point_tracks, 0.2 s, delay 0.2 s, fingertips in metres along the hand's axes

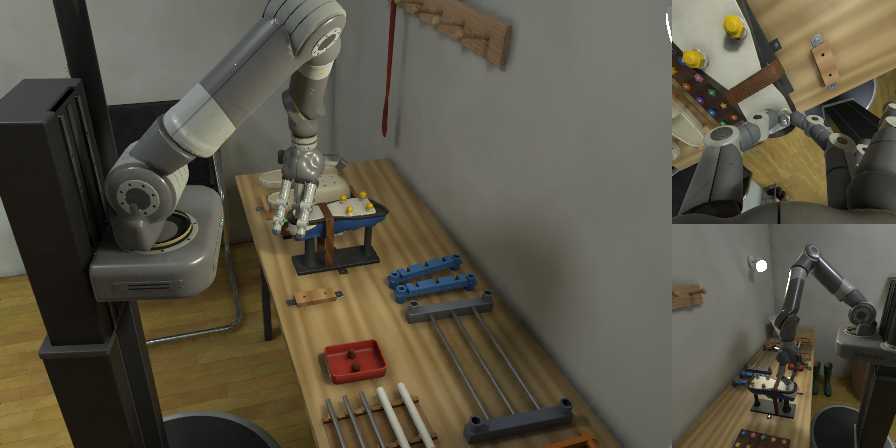R -76 -36 1432, -2 84 54, -28 52 -81, 15, tips 0 -20 176, 30 124 157, 0 18 178, -30 120 161. Base. Camera 937, 2 -84 -54
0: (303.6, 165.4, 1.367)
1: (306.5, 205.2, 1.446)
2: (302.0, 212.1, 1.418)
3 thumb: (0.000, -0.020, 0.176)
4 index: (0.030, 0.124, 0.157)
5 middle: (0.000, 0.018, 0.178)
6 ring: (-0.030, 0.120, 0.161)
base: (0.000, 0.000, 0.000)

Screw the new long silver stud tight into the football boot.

0: (303.4, 165.4, 1.367)
1: (305.5, 206.7, 1.440)
2: (302.5, 210.6, 1.424)
3 thumb: (0.000, 0.002, 0.166)
4 index: (0.030, 0.118, 0.163)
5 middle: (0.000, -0.013, 0.163)
6 ring: (-0.030, 0.119, 0.162)
